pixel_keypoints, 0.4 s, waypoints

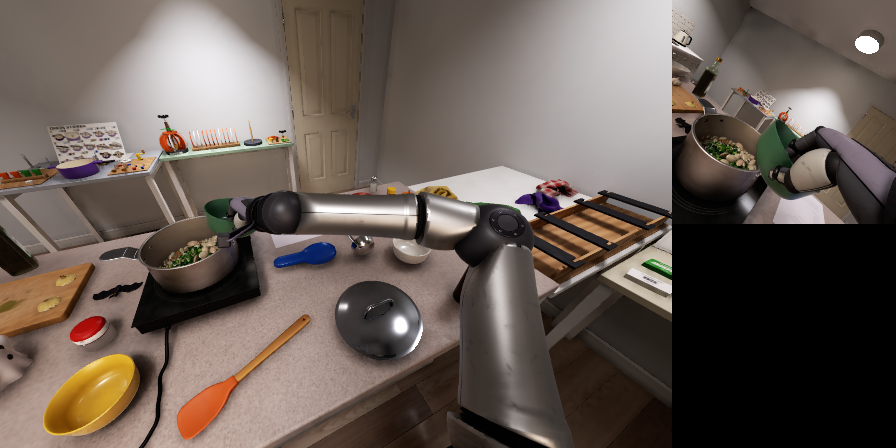R -222 11 492, -49 59 65, -49 -80 35, 0, tips 12 34 104, 17 45 105, 3 43 104, -11 42 102. Base. Head -24 35. Camera 1466, 0 -81 -58

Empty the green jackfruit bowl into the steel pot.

R472448501455507516452496516t499537476i498474484m500494496r502494497 B500500500
